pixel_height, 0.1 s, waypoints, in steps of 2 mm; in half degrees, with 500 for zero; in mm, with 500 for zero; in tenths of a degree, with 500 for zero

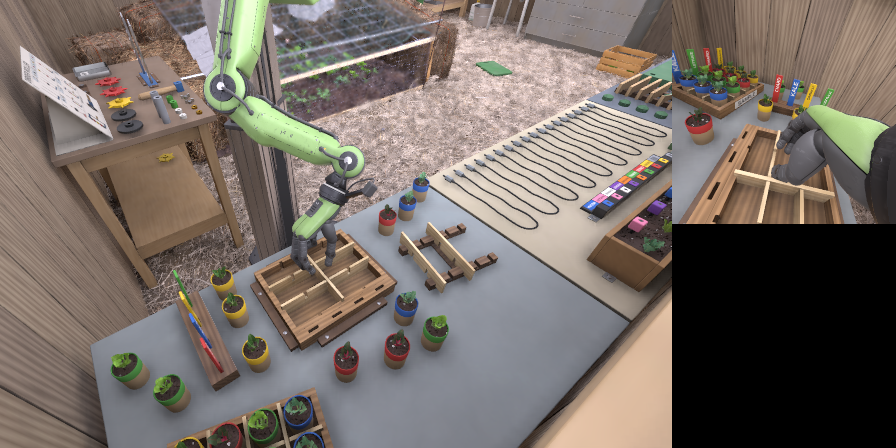R -45 567 465, 10 93 -34, -89 -6 -45, 26, tips 15 26 125, 24 67 125, 7 67 126, -10 41 62. Base. Camera 1485, -1 69 72, 100 2 0

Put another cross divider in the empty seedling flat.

R317262468497508502501t500500500i500500500m500500500r500499503
